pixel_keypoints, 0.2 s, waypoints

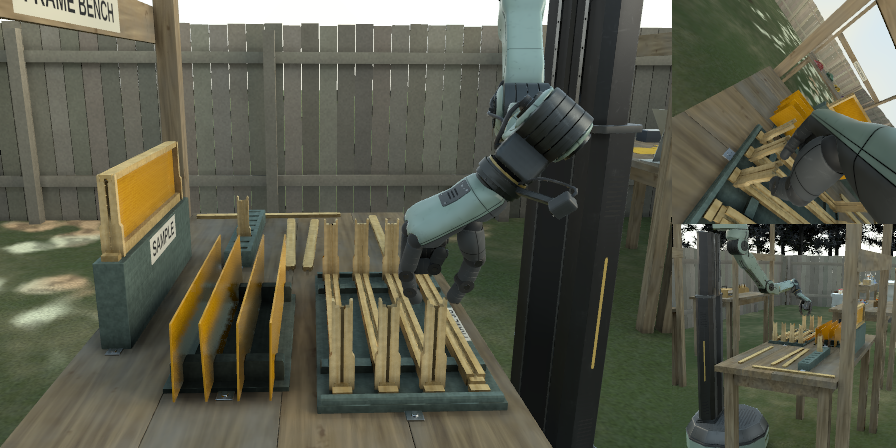R 134 92 786, -1 87 49, -100 0 -2, 18, tips 19 30 148, 20 82 150, 8 53 87, -13 48 78. Base. Camera 440, 0 -97 -26

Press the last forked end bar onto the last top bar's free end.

R607460491610579491585579491t500500500i500500500m500500502r500500500 B500500500
